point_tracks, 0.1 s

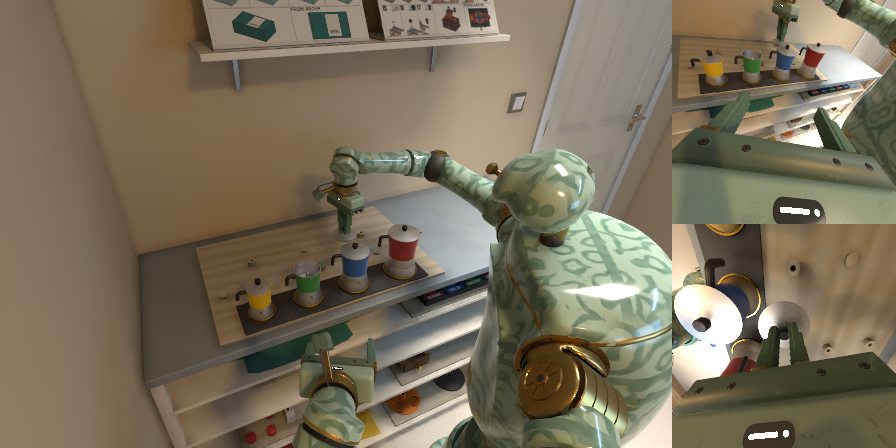R 26 12 1144, 0 85 53, -62 -42 66, 14. L 11 216 683, 10 -24 97, 99 5 -9, 90. Base. Camera 1637, 0 -85 -53
0: (344.2, 191.3, 1.080)
1: (347.2, 229.4, 1.133)
2: (340.0, 224.6, 1.155)
10: (334.6, 387.3, 0.567)
11: (372.0, 345.7, 0.678)
12: (311.0, 341.2, 0.688)
base: (0.000, 0.000, 0.000)

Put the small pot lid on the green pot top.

0: (337.8, 182.8, 1.035)
1: (339.8, 221.9, 1.092)
2: (335.4, 219.0, 1.106)
10: (334.6, 387.4, 0.567)
11: (372.0, 345.8, 0.678)
12: (311.0, 341.3, 0.688)
